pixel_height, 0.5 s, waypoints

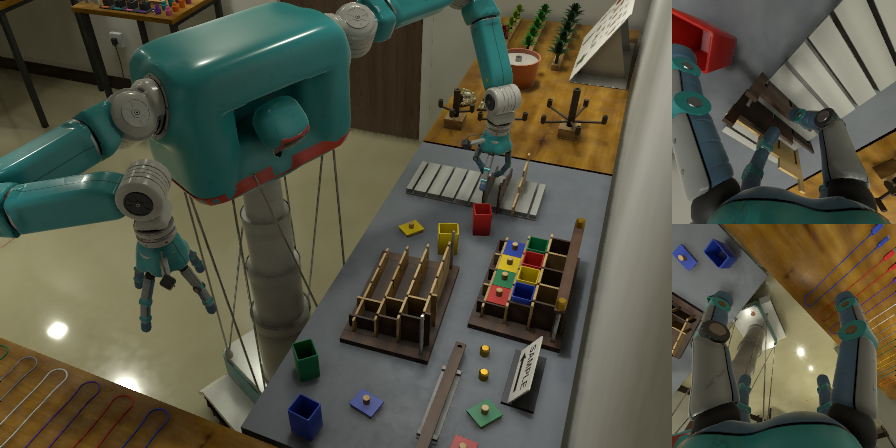R -306 715 726, -1 100 0, -91 -1 42, 126, tips 0 -73 123, 72 0 123, 0 72 123, -72 0 123. L 362 941 1374, -3 100 2, -91 -4 41, 19, tips 0 16 123, 96 0 108, 0 -16 123, -92 0 112. Base. Camera 1045, -3 62 78, 100 5 0

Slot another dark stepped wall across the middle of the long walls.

R173294330t500500500i500500500m500500500r500500500 L489179079500500502499t500500500i500500500m500500500r496500496 B500500500
